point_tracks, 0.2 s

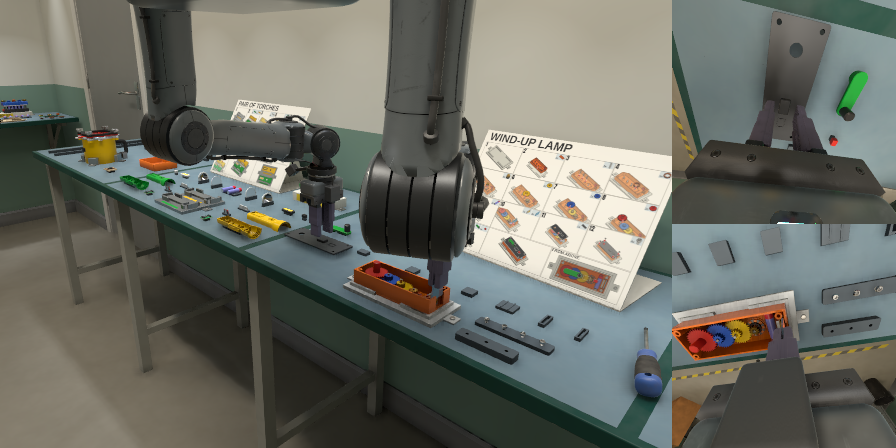R 180 96 849, 0 94 34, 71 24 -66, 2. L -34 12 1156, -1 94 34, 70 -24 67, 28. Base. Camera 1245, 0 -94 -34
0: (442.6, 213.0, 0.809)
1: (432.1, 275.9, 0.857)
2: (442.7, 279.8, 0.842)
10: (320.8, 179.1, 1.115)
11: (328.1, 225.5, 1.172)
12: (313.5, 230.3, 1.140)
base: (0.000, 0.000, 0.000)

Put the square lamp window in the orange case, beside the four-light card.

0: (442.5, 214.3, 0.810)
1: (432.4, 277.2, 0.857)
2: (442.1, 280.8, 0.844)
10: (320.7, 178.9, 1.115)
11: (328.0, 225.4, 1.172)
12: (313.5, 230.2, 1.140)
